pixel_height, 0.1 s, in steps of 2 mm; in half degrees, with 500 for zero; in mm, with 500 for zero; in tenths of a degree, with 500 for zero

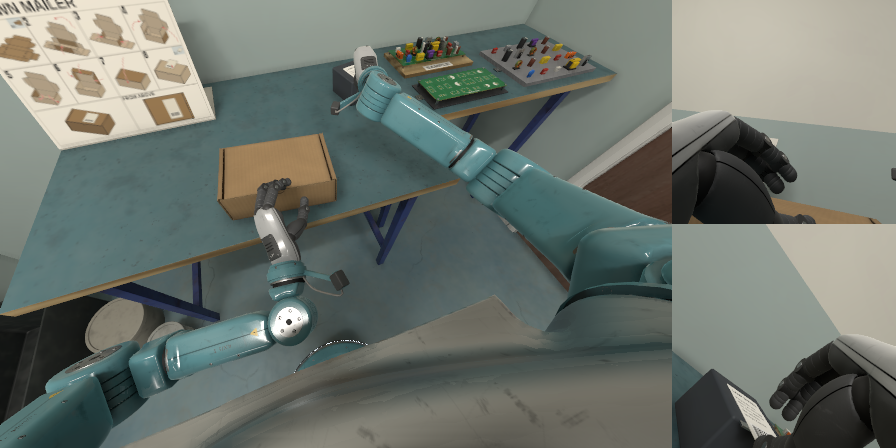R 65 324 640, 2 73 68, -6 -68 73, 26, tips 15 27 124, 21 67 125, 4 67 126. L -81 343 267, 23 22 95, 68 67 -31, 32, tips 15 -23 125, 21 -71 125, 4 -71 125. Base. Camera 1219, 0 86 50, 100 0 0

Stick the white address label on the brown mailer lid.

R369078440518489491499t500500500i500501500m500500499 L293193438500500500501t500501500i500499500m500500500
